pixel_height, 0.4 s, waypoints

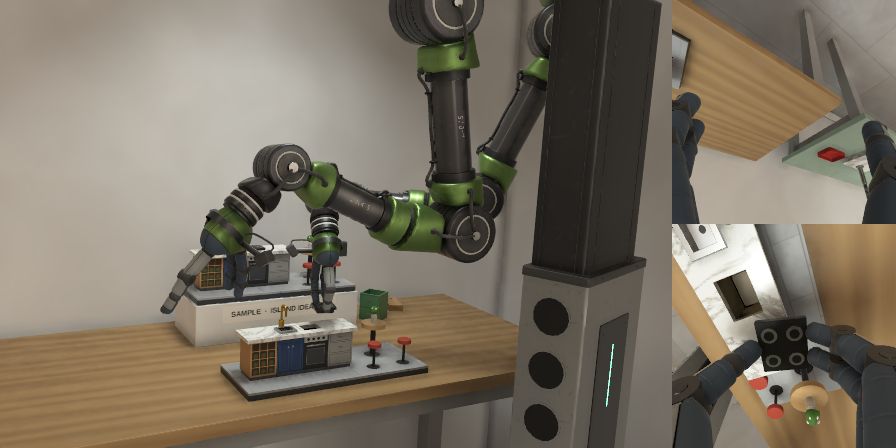R -8 429 1527, 1 100 1, -23 -1 97, 36, tips 0 -27 145, 12 26 147, -12 26 147. L -194 307 1106, -34 91 22, -54 0 -84, 126, tips 0 75 145, 12 -74 147, -12 -74 147. Base. Camera 580, 1 17 99, 100 -4 0

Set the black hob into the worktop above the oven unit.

R310310144499472500485t500506499i500494499m500495499 L203294273500500500500 B500500500
